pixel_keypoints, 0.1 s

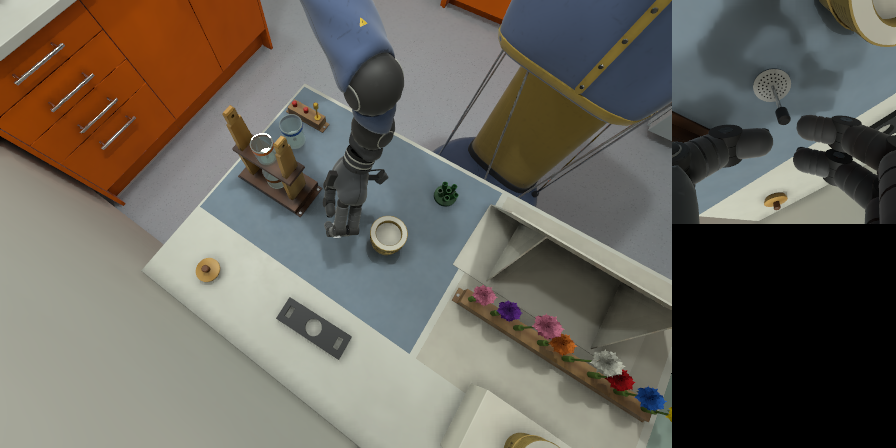R -10 -7 757, -29 62 73, 25 79 -57, 18, tips 0 -21 159, 15 19 160, -15 19 160. Base. Camera 782, -4 -33 -94

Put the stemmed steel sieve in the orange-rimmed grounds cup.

R508449526491490525496511521t500500500i500500500m500500500 B500500500
